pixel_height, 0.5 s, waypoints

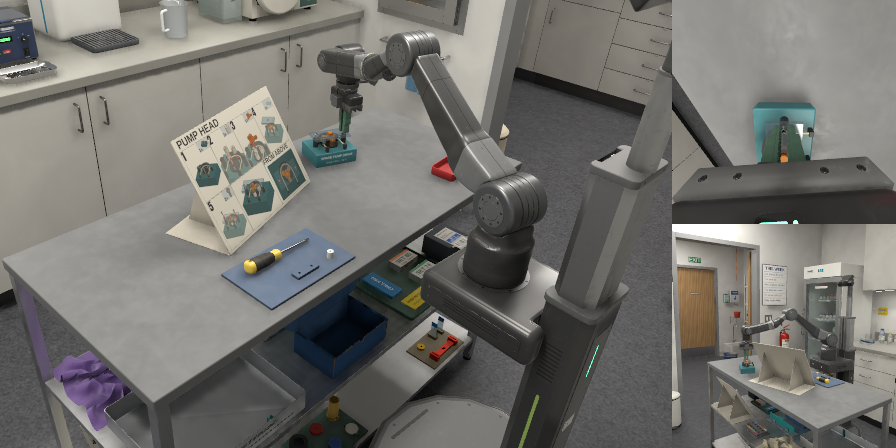R 74 807 1790, -1 100 0, 53 1 -85, 8. Base. Camera 901, 3 54 84, 100 -6 0

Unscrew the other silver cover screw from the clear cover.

R343127094500380500510 B500500500
